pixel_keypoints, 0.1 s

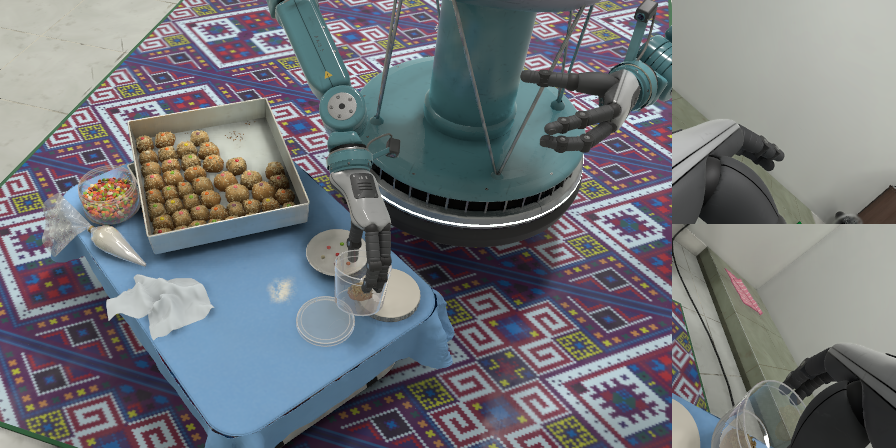R 39 63 977, -9 91 40, 30 41 -86, 73, tips 15 3 124, 21 91 126, 4 90 126. L 250 -147 835, -100 0 -5, -3 -71 70, 96, tips 15 12 123, 21 -106 124, 4 -106 125. Camera 851, 2 -70 -72

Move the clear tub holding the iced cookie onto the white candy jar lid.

R543445498526536500548579519t500507500i500496500m500498500
